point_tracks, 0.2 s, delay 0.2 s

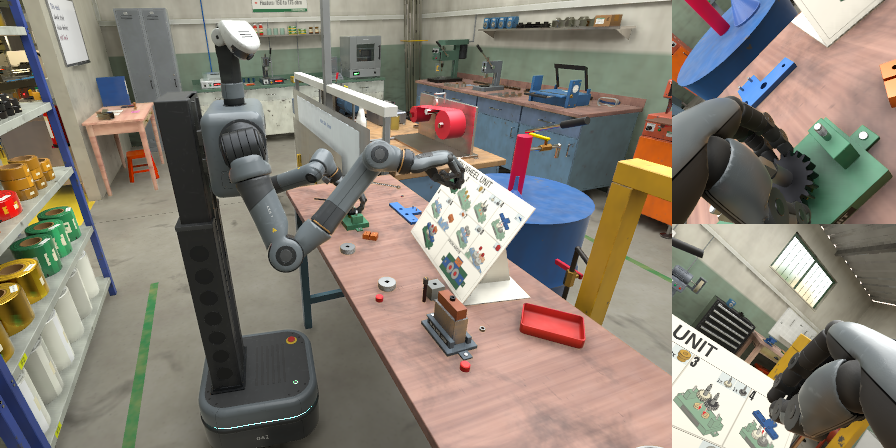R 311 -106 1026, 66 68 31, 75 -58 -32, 0, tips 16 41 123, 24 52 125, 6 50 124, -13 41 61. L 58 -56 1496, 3 89 45, -99 9 -12, 47, tips 16 -16 124, 26 -79 125, 6 -79 125, -14 -43 56. Base. Camera 1485, -3 -90 -44
0: (426.7, 148.3, 0.989)
1: (450.4, 184.7, 1.029)
2: (456.9, 180.0, 1.023)
3: (0.016, 0.041, 0.123)
4: (0.024, 0.052, 0.125)
5: (0.006, 0.050, 0.124)
6: (-0.013, 0.041, 0.061)
10: (350.0, 178.6, 1.441)
11: (341.6, 209.0, 1.492)
12: (358.9, 207.5, 1.500)
13: (0.016, -0.016, 0.124)
14: (0.026, -0.079, 0.125)
15: (0.006, -0.079, 0.125)
16: (-0.014, -0.043, 0.056)
base: (0.000, 0.000, 0.000)

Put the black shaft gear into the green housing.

0: (426.8, 148.2, 0.989)
1: (450.5, 184.7, 1.029)
2: (456.9, 180.0, 1.023)
3: (0.017, 0.044, 0.122)
4: (0.024, 0.050, 0.124)
5: (0.006, 0.049, 0.124)
6: (-0.013, 0.042, 0.061)
10: (350.1, 179.0, 1.442)
11: (343.7, 209.2, 1.493)
12: (357.0, 208.0, 1.499)
13: (0.019, -0.040, 0.119)
14: (0.025, -0.066, 0.123)
15: (0.006, -0.066, 0.122)
16: (-0.013, -0.043, 0.056)
